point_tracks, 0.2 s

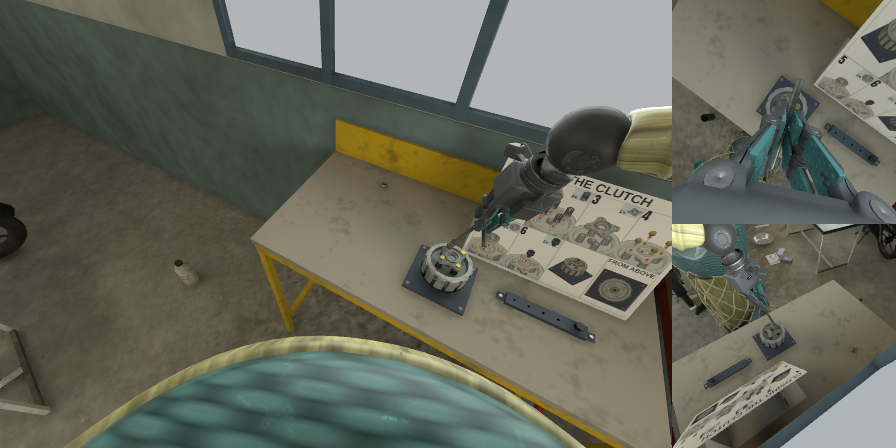R 305 -12 582, -9 41 91, 97 23 -1, 8. Base. Camera 728, 0 -63 -77
0: (526.2, 185.9, 0.473)
1: (478.4, 215.7, 0.582)
2: (491.8, 218.9, 0.582)
base: (0.000, 0.000, 0.000)

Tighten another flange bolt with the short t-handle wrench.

0: (525.2, 187.0, 0.475)
1: (479.4, 216.5, 0.584)
2: (489.2, 218.8, 0.584)
